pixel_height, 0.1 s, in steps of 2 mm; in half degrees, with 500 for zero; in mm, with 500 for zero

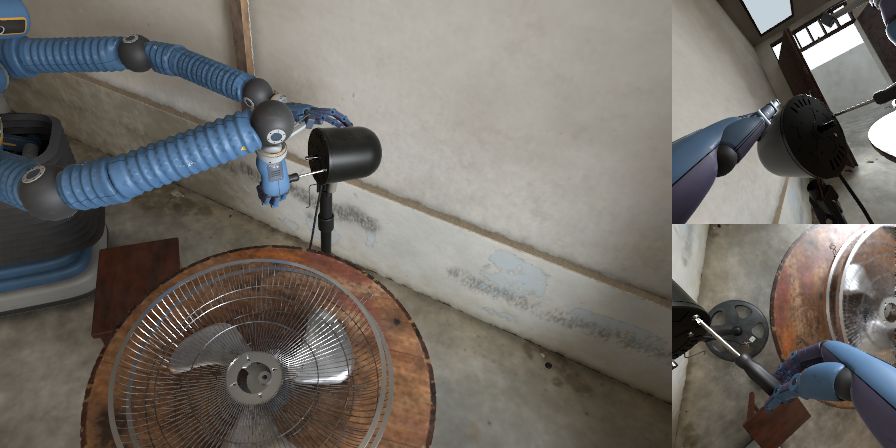R -128 762 851, -33 71 63, 27 71 -65, 20, tips 13 28 144, 25 63 143, 6 63 144, -10 53 137. L -19 809 1047, 49 68 -54, -74 65 15, 18, tips 62 -120 84, 33 -153 119, -17 -153 126, -23 -142 126. Camera 1616, 3 73 68, 100 -5 0

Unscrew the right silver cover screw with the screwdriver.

R268180427482497493485t504526497i496479492m499487494r500499500 L312153395501502509485t500499500i497524516m496513507r508512507
